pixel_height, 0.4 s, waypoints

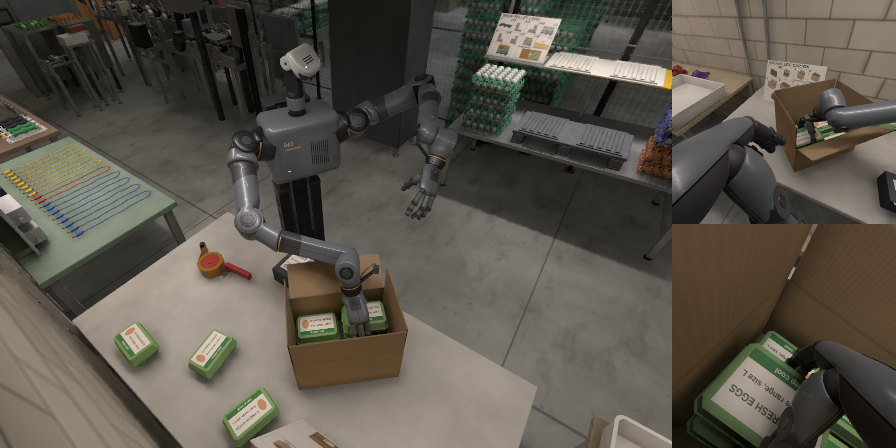R 51 1031 635, 6 96 26, 15 24 -96, 91, tips 18 -14 121, 28 94 125, 6 93 124, -17 93 121. L 214 745 903, -54 84 7, -7 -13 99, 96, tips 17 13 122, 29 -105 124, 6 -107 125, -18 -107 121. Base. Camera 1154, -2 68 73, 100 4 0

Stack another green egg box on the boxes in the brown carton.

R361318121500500500505t499497498i500503500m500503500r500503500 L407200410t500500501i501498500m500500500r500500500 B500500500
